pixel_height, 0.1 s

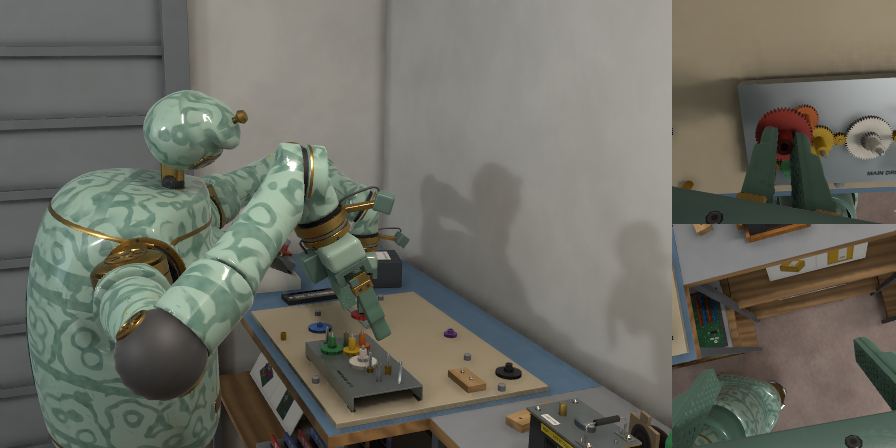R 37 364 978, 39 91 14, 34 0 -94, 110. L 57 549 1524, 1 100 0, 7 0 -100, 12. Base. Camera 680, 0 24 97, 100 0 0

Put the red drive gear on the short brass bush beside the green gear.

R362312316500500500500 L339307126499498501488 B500500500
